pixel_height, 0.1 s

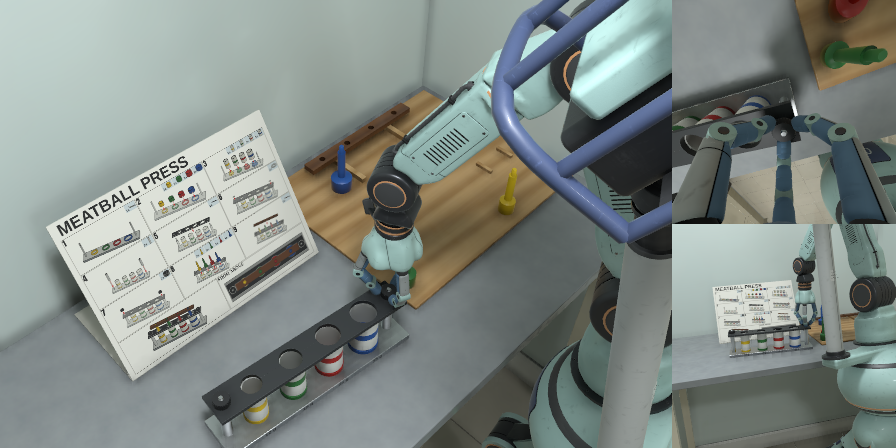R 83 1013 811, -1 100 -1, 99 0 -14, 22, tips 0 -19 146, 16 9 146, -16 9 146. Base. Camera 1128, 0 73 69, 100 0 0

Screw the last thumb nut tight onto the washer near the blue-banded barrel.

R388288117500505500485t500511496i487494493m514492492 B500500500
